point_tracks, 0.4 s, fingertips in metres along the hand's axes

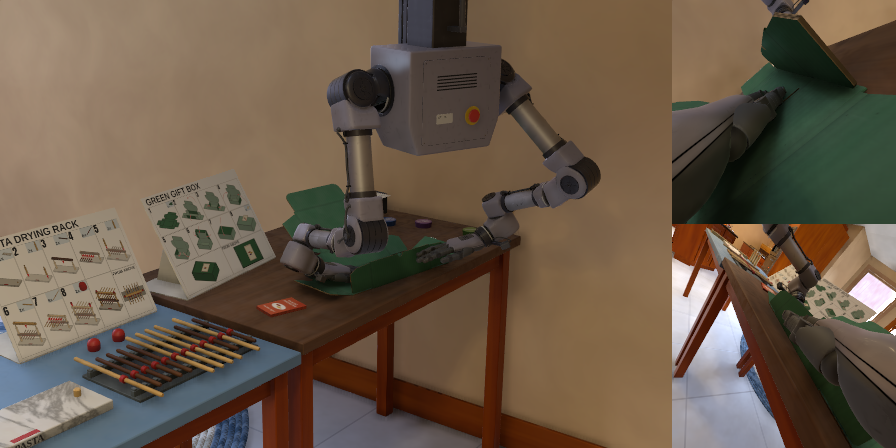R 329 150 2697, -36 92 18, -91 -29 -31, 28, tips 56 104 74, 30 144 97, 5 151 106, -20 145 96, -44 119 89. L 28 212 2659, 24 85 46, -76 47 -46, 32, tips 56 -104 75, 31 -146 94, 5 -157 98, -20 -146 95, -44 -122 86. Base. Camera 1707, 0 -96 -28
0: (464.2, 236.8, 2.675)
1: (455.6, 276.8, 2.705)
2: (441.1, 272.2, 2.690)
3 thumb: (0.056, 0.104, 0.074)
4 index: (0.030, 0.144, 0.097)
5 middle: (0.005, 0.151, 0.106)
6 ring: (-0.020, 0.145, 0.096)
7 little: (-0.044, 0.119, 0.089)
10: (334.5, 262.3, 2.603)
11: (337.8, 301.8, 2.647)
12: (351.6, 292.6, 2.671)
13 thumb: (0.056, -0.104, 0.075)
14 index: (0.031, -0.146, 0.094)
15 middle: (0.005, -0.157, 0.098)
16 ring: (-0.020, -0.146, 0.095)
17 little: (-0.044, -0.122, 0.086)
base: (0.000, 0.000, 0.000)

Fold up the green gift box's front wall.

0: (455.4, 238.2, 2.698)
1: (449.0, 278.1, 2.729)
2: (434.3, 274.3, 2.714)
3 thumb: (0.056, 0.104, 0.075)
4 index: (0.030, 0.144, 0.096)
5 middle: (0.005, 0.153, 0.102)
6 ring: (-0.020, 0.145, 0.097)
7 little: (-0.045, 0.128, 0.075)
10: (335.8, 265.5, 2.605)
11: (339.0, 304.9, 2.646)
12: (349.0, 299.2, 2.664)
14 index: (0.029, -0.134, 0.107)
15 middle: (0.005, -0.140, 0.115)
16 ring: (-0.019, -0.136, 0.105)
17 little: (-0.044, -0.123, 0.083)
